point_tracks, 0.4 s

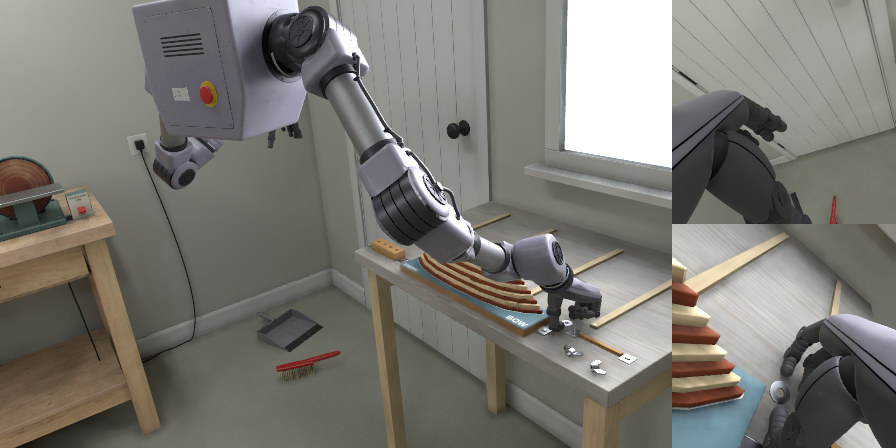R 473 206 1148, 13 92 36, 85 -29 44, 18, tips 15 23 108, 23 69 109, 5 43 74, -11 40 66, -27 37 59. L -159 -261 1744, 13 92 37, -65 36 -67, 96, tips 15 12 123, 26 -105 124, 5 -106 125, -16 -106 122, -39 -100 104. Base. Camera 661, -13 -92 -36
0: (569.0, 271.5, 1.105)
1: (561.4, 327.7, 1.140)
2: (573.8, 320.9, 1.156)
3: (0.015, 0.023, 0.108)
4: (0.023, 0.069, 0.109)
5: (0.005, 0.043, 0.074)
6: (-0.011, 0.040, 0.066)
7: (-0.027, 0.037, 0.059)
10: (276.9, 99.5, 1.700)
11: (269.8, 143.4, 1.705)
12: (296.4, 133.7, 1.783)
13: (0.015, 0.012, 0.123)
14: (0.026, -0.105, 0.124)
15: (0.005, -0.106, 0.125)
16: (-0.016, -0.106, 0.122)
17: (-0.039, -0.100, 0.104)
base: (0.000, 0.000, 0.000)

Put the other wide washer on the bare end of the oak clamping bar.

0: (569.0, 271.5, 1.105)
1: (562.7, 327.0, 1.142)
2: (572.5, 321.7, 1.155)
3: (0.015, 0.028, 0.108)
4: (0.023, 0.061, 0.109)
6: (-0.011, 0.040, 0.065)
10: (276.9, 99.5, 1.700)
11: (269.8, 143.3, 1.705)
12: (296.4, 133.6, 1.783)
17: (-0.040, -0.100, 0.104)
